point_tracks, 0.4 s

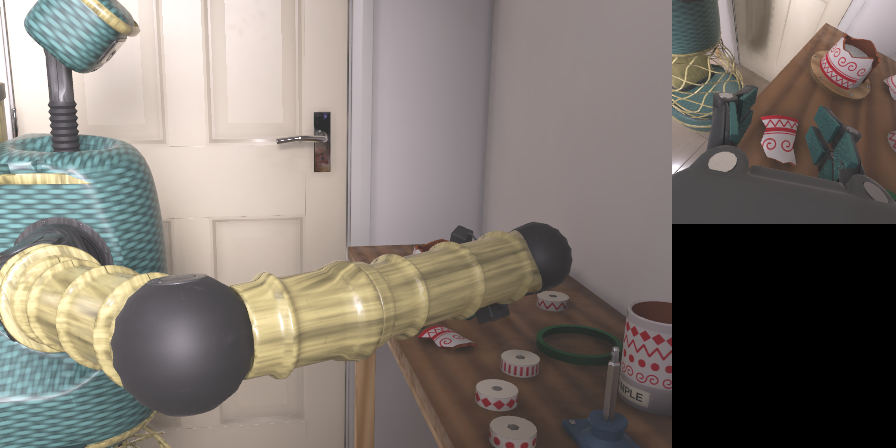R 160 123 1118, -37 35 86, 90 -12 43, 75. Camera 459, 0 -97 -25
0: (485.8, 282.6, 1.015)
1: (415.3, 310.9, 1.098)
2: (468.3, 300.5, 1.139)

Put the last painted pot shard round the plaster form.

0: (492.3, 288.7, 1.015)
1: (423.2, 315.9, 1.099)
2: (470.7, 306.6, 1.137)
